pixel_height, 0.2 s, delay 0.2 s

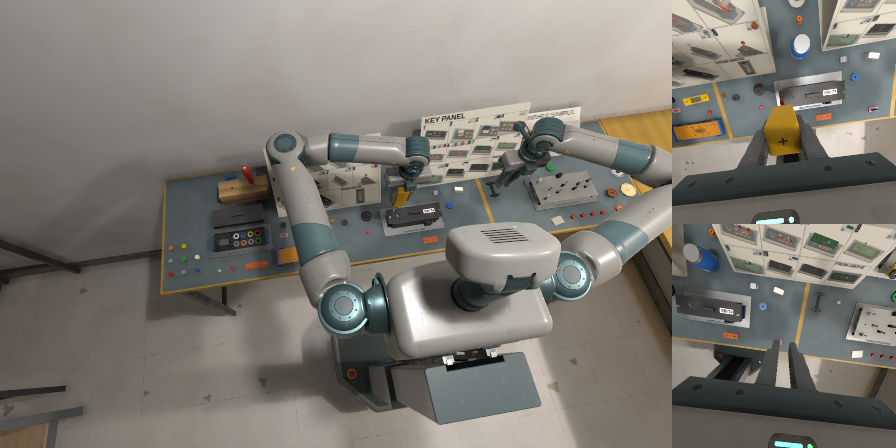R 552 1005 560, -1 100 0, 99 1 16, 17. L 206 1018 514, 0 100 0, 99 0 15, 42. Base. Camera 1265, -1 92 38, 100 1 0

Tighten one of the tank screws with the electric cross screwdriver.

R501182262500500499500 L397197249500500499490 B500499500
